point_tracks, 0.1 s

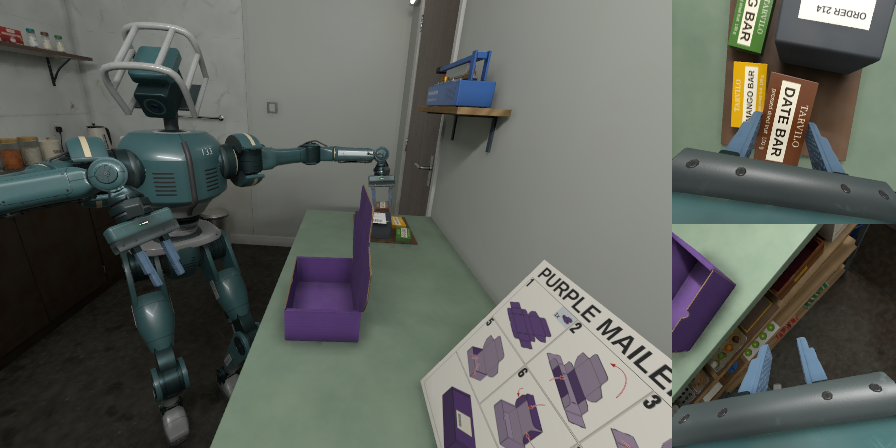R -330 99 605, 40 90 16, -59 39 -71, 34. L 198 -87 1326, 3 100 6, -99 2 15, 56. Base. Camera 469, 5 -93 -36
0: (136.0, 218.2, 0.586)
1: (179.8, 266.8, 0.625)
2: (152.8, 280.6, 0.586)
10: (380.6, 174.7, 1.319)
11: (372.3, 203.0, 1.332)
12: (390.1, 202.5, 1.320)
base: (0.000, 0.000, 0.000)

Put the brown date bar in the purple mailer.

0: (135.9, 218.2, 0.586)
1: (179.7, 266.8, 0.624)
2: (152.8, 280.7, 0.586)
10: (382.2, 170.4, 1.312)
11: (374.5, 199.0, 1.333)
12: (390.8, 198.3, 1.297)
